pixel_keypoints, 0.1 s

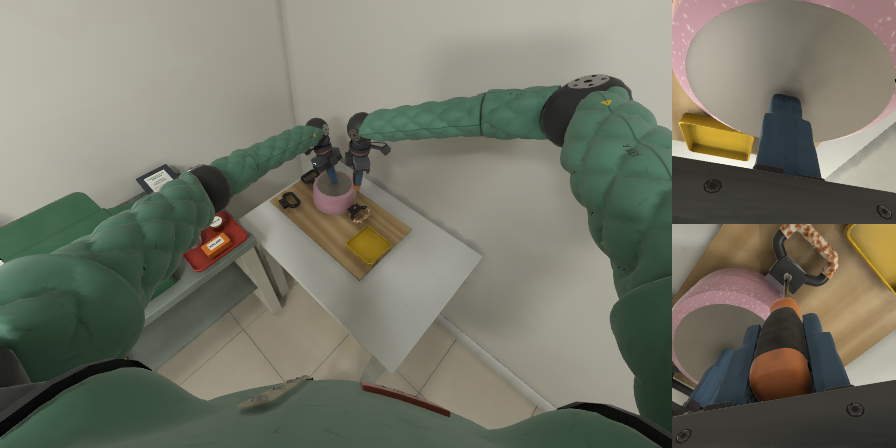R 76 -162 991, 0 59 81, 18 80 -58, 29. L -7 -171 1108, 30 78 55, 71 -57 42, 0. Base. Head 5 53. Camera 1662, 0 -59 -81

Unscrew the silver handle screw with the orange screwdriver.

R523391501522428492520434509 L488396505499435505496438505 B500500500 E500500
